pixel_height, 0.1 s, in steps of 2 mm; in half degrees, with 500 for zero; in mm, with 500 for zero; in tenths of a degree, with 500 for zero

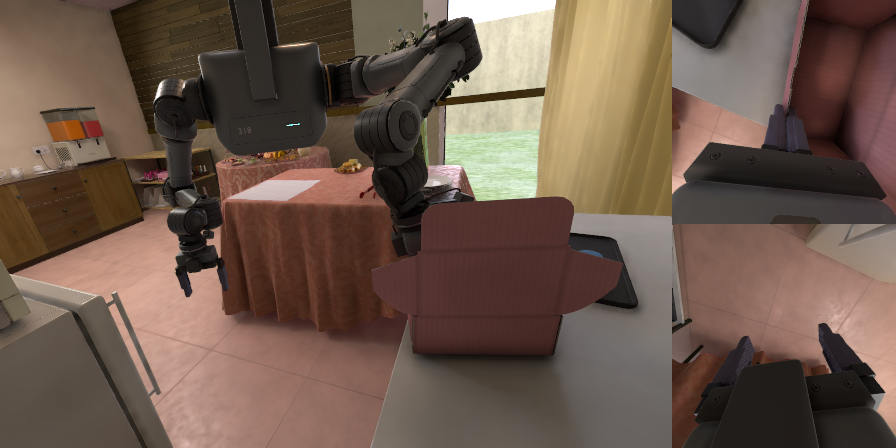R -424 456 749, 0 100 0, -99 0 -13, 94. L 146 323 475, 27 96 -3, -13 0 -99, 6. Base. Camera 1184, -4 37 93, 99 11 0

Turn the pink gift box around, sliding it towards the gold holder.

R206287364500500500500 L430282431500482500495 B500500500
